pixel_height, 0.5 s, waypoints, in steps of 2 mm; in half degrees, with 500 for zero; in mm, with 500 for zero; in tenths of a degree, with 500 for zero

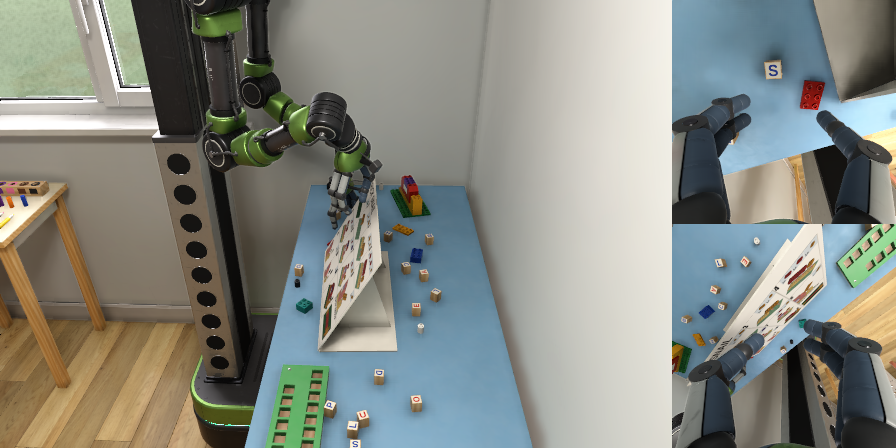R 19 605 1071, 1 100 0, -70 1 -72, 43, tips 0 -31 145, 12 30 147, -12 30 147. L -9 875 1448, 0 100 0, -54 0 -84, 73, tips 0 46 145, 12 -44 147, -12 -45 147. Base. Camera 1693, -2 53 85, 100 3 0

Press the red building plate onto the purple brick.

R352201544500500500501t500500500i500501500m500501500 L342231382500499500501t500500500i500500500m500500500 B500500500
